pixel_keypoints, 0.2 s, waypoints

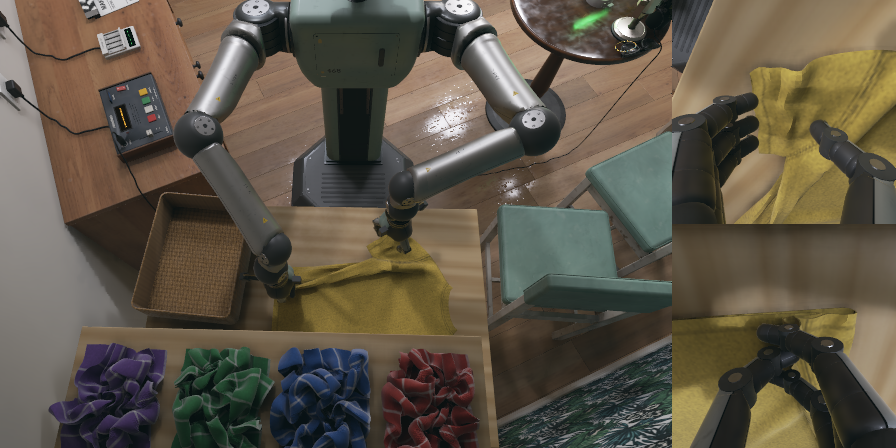R -141 180 1264, 2 35 94, 2 -94 35, 0, tips 0 6 140, 23 -13 140, 0 17 152, -23 -14 140. L 159 39 1299, 2 36 93, 52 79 -32, 47, tips 0 34 145, 23 -32 147, 0 -31 147, -23 -32 147. Base. Camera 2008, -3 -38 -93

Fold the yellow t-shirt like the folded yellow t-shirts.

R442567508447589507448578507t500516488i500501500m500467485r500500500 L560485506561522507550497505t500500500i500500500m500499500r500500500 B521500500
